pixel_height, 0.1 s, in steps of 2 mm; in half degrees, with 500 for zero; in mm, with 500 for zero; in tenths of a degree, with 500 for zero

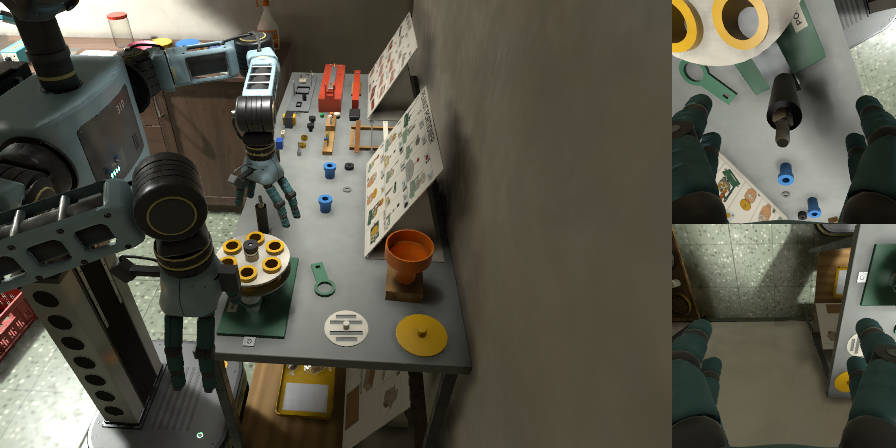R -162 484 359, 0 100 0, 6 0 100, 112, tips 19 -66 131, 19 66 131, -19 66 131, -19 -66 131. L -149 608 789, 0 100 0, -83 0 55, 112, tips 19 66 131, 19 -66 131, -19 -66 131, -19 65 131. Base. Camera 1631, 0 64 77, 100 0 0

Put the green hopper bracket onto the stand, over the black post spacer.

R208333574t500500500i500500500m500500500r500500500 L269191533500491500481t500488500i500512500m500512500r500489500 B500500500
